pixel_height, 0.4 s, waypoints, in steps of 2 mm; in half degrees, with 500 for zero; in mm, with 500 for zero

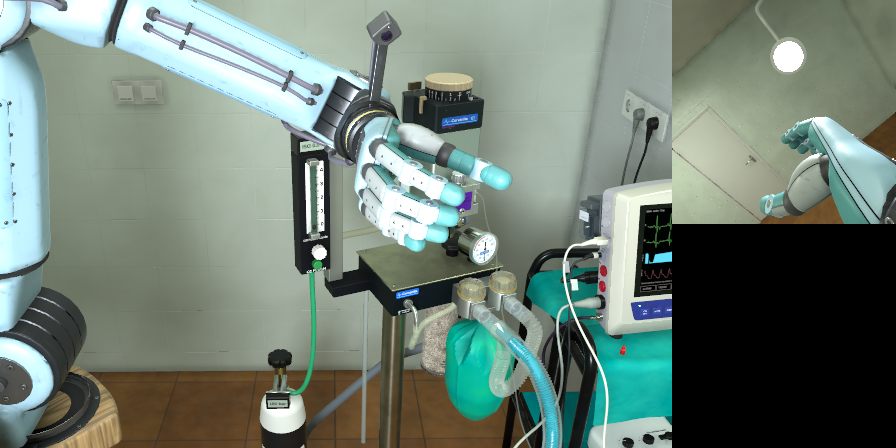R 110 204 488, 78 15 -61, -60 -13 -79, 76, tips 15 2 125, 21 93 126, 4 93 125, -12 93 122, -28 94 107. Camera 1767, 0 44 90, 100 0 0

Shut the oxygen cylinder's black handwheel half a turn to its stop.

R482259732493450528491t500507500i500497500m500496500r500497500l500498501
